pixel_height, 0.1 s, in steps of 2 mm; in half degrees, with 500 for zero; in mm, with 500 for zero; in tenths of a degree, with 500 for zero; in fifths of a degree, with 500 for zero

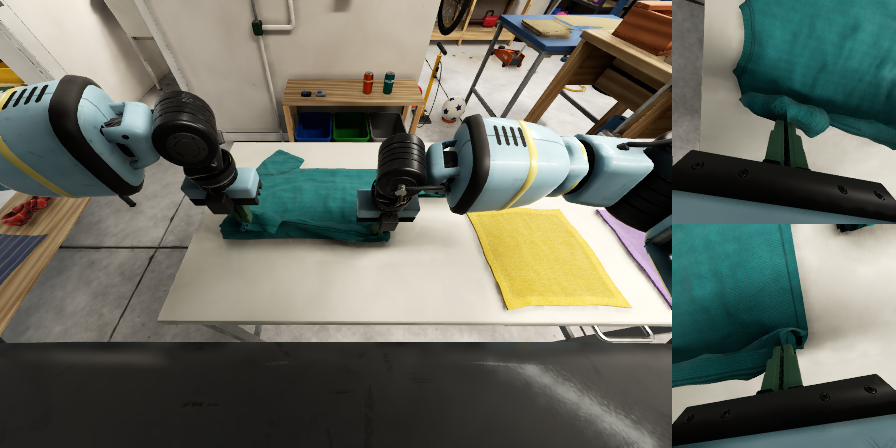R 96 427 290, 0 99 15, 100 0 0, 2. L -191 374 281, 0 100 8, 100 0 1, 3. Base. Head 0 55. Camera 1304, 0 82 57, 100 0 0

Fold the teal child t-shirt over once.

R376222438487500500499 L247204466495500500497 B500500500
